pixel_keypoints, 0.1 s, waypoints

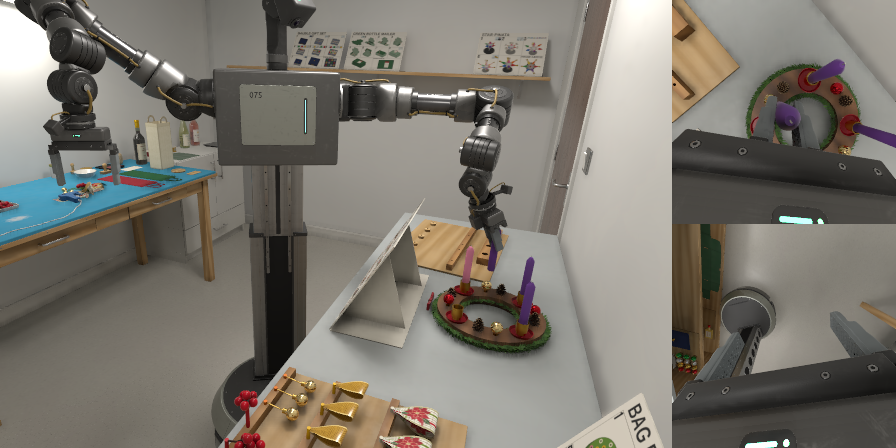R -581 -104 1000, -3 94 35, -99 3 -16, 110. L 450 57 1195, 40 83 39, 18 35 -92, 20. Base. Camera 645, 3 -94 -35

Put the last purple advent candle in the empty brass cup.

R245356500 L633485448648543457643539443 B500500500
